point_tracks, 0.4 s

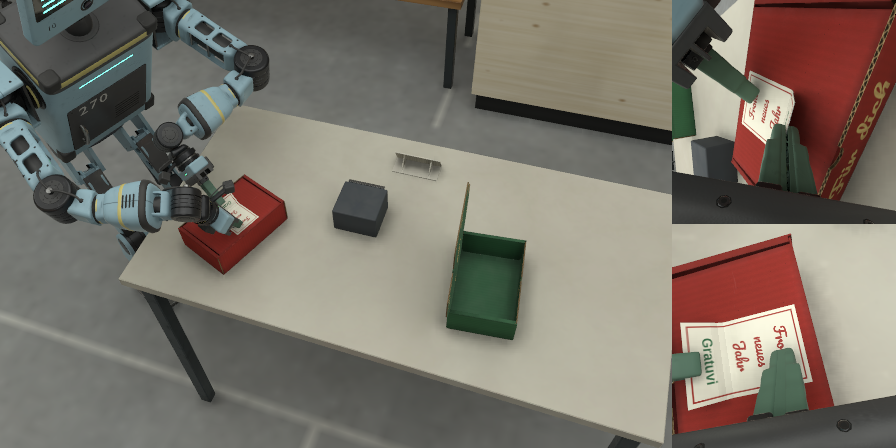R -255 -3 1752, 43 20 88, 73 50 -47, 0. L -306 -60 1791, 60 78 18, -44 13 89, 0. Base. Camera 1445, -7 -62 -78
0: (207.8, 211.8, 1.646)
1: (233.0, 219.8, 1.756)
2: (238.1, 223.7, 1.747)
10: (188.9, 163.8, 1.769)
11: (217.1, 200.7, 1.800)
12: (219.3, 199.5, 1.782)
base: (0.000, 0.000, 0.000)

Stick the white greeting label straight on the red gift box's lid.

0: (208.7, 213.1, 1.651)
1: (233.5, 221.0, 1.762)
2: (238.7, 224.9, 1.752)
10: (188.4, 162.0, 1.761)
11: (215.7, 199.6, 1.799)
12: (219.7, 197.6, 1.768)
